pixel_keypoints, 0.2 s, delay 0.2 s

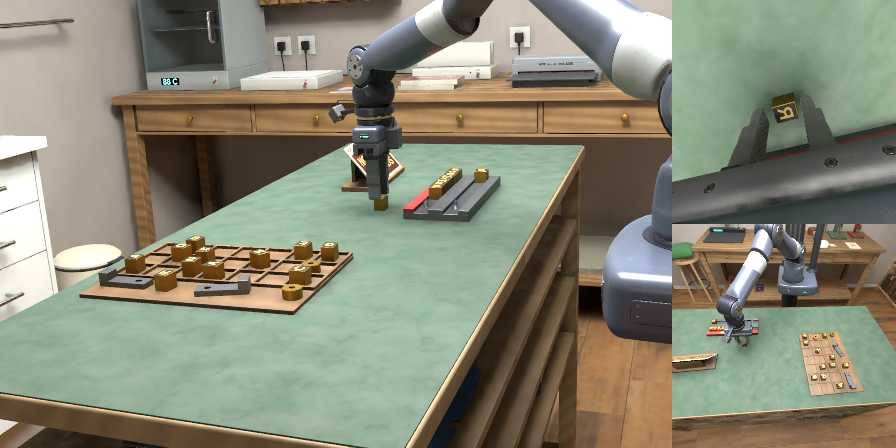R 77 -61 1521, 7 96 26, 37 -26 89, 35. Base. Camera 1243, -6 -96 -26

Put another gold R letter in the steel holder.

R539358502537462502547452502 B500500500
